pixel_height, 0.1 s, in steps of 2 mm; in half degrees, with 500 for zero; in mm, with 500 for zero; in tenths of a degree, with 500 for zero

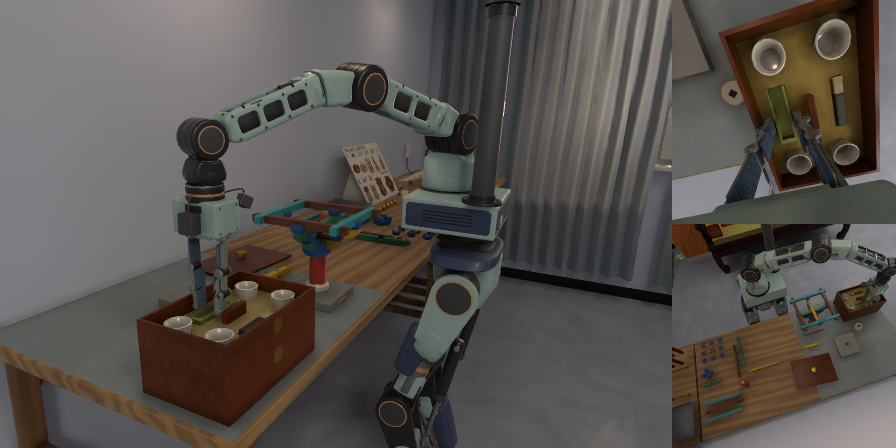R -214 343 767, 0 100 0, 90 0 -44, 34. Base. Camera 1273, 1 25 97, 100 -3 0

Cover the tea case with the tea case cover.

R208282479500499500500 B500500500
